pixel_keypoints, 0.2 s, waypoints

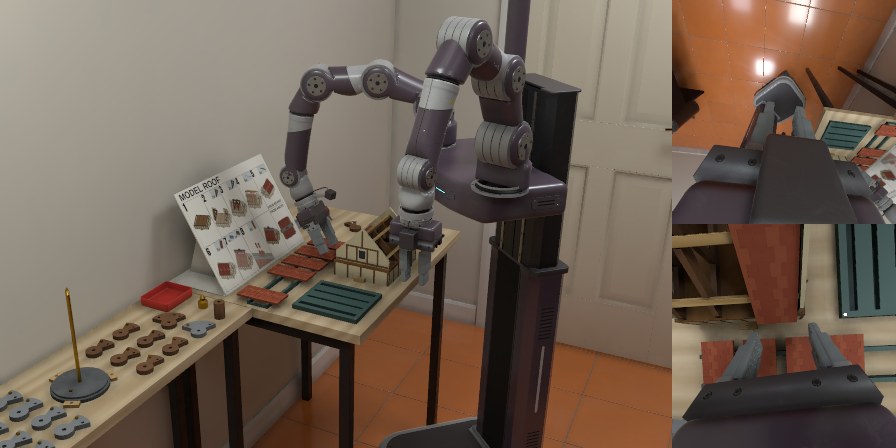R -23 60 2204, 43 89 12, -36 29 -89, 66. L 162 107 1584, 2 92 40, -87 -18 46, 28. Base. Camera 948, 0 -93 -37

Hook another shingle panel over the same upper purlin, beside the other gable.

R467472491486523495482534492 L578496500567572500588580500 B500500500
